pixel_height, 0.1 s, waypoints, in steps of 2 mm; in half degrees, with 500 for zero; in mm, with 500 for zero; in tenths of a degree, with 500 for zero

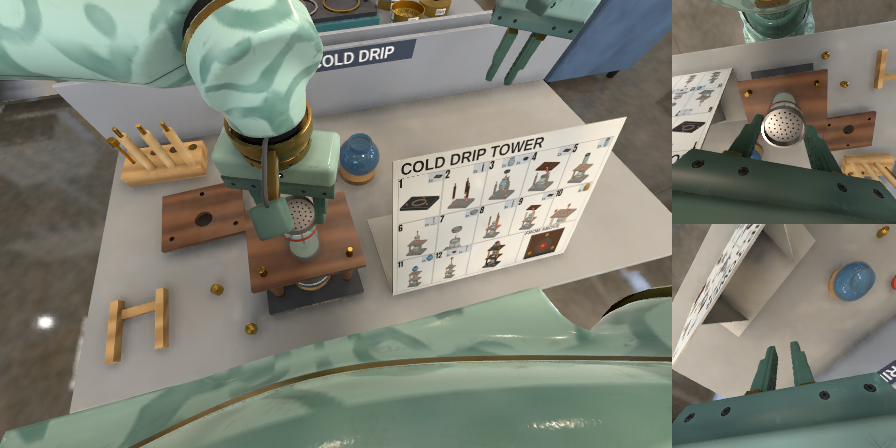R 280 273 429, 0 100 0, -93 -1 37, 19. L -54 294 173, 0 100 1, -99 0 12, 57. Base. Camera 1294, 0 89 46, 100 0 0

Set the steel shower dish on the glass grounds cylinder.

R500072511500500500500 L295213496499500499491 B500500501
